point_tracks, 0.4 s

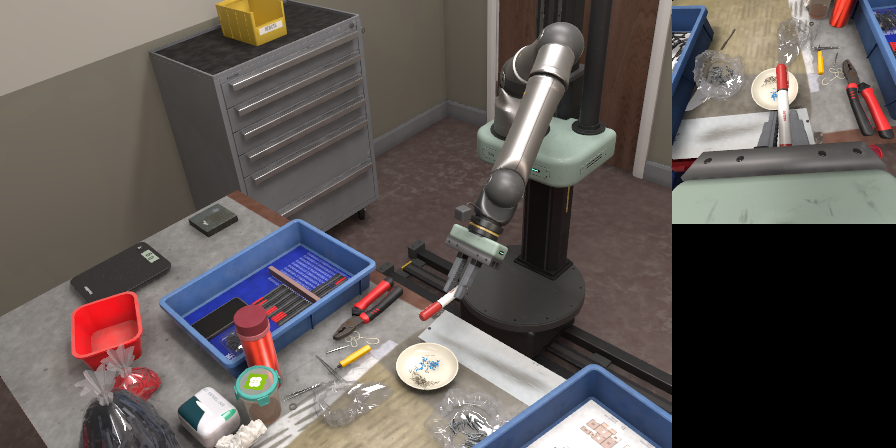R 237 132 1298, -42 90 7, -66 -36 66, 16. Base. Camera 1001, -13 -81 -57
0: (480.2, 234.8, 1.289)
1: (460.8, 292.7, 1.286)
2: (446.8, 285.0, 1.310)
base: (0.000, 0.000, 0.000)

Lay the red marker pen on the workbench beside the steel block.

0: (437.9, 217.5, 1.346)
1: (418.6, 272.6, 1.344)
2: (407.2, 266.2, 1.366)
